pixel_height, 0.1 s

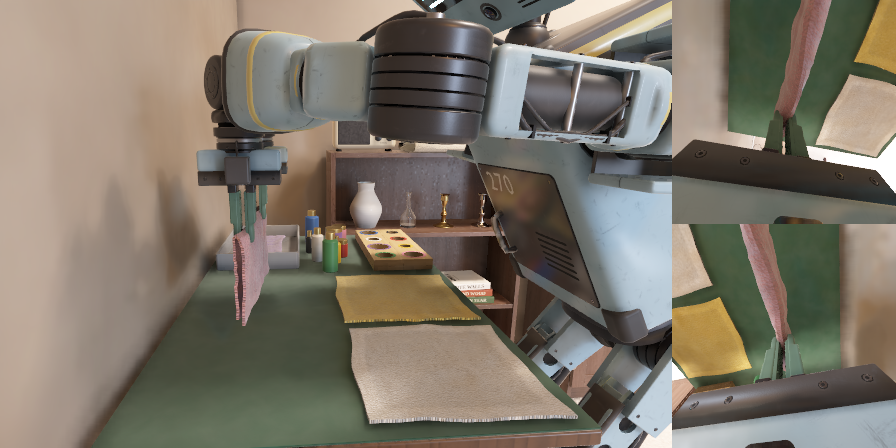R -145 142 775, 0 100 1, -100 0 -8, 6. L -133 141 600, 0 100 0, 100 0 9, 5. Base. Camera 338, 0 21 98, 100 0 0

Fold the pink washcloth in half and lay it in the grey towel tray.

R257211196500500500501 L243233197500500500501 B500492498
